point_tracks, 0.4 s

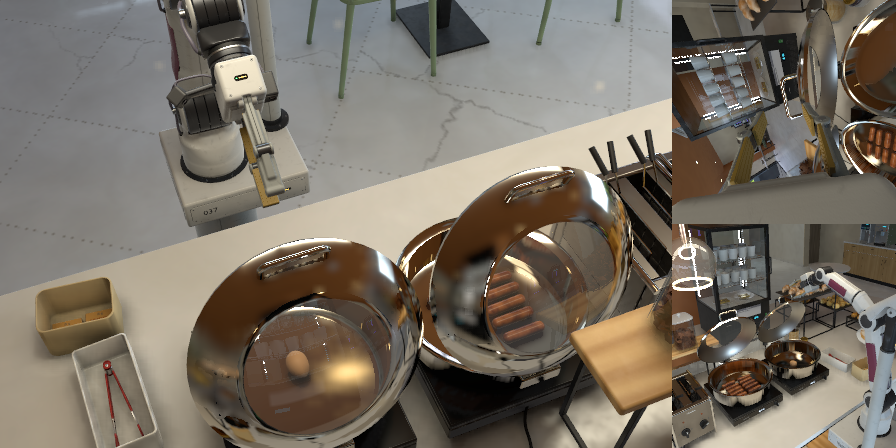R -92 -50 1090, 30 95 -12, -17 18 97, 62. Camera 1390, -2 -65 -76
0: (244.2, 107.7, 1.104)
1: (271.7, 180.5, 1.050)
2: (266.5, 193.6, 1.130)

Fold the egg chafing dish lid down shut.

0: (252.1, 130.8, 1.101)
1: (278.9, 207.5, 1.064)
2: (275.4, 214.1, 1.111)
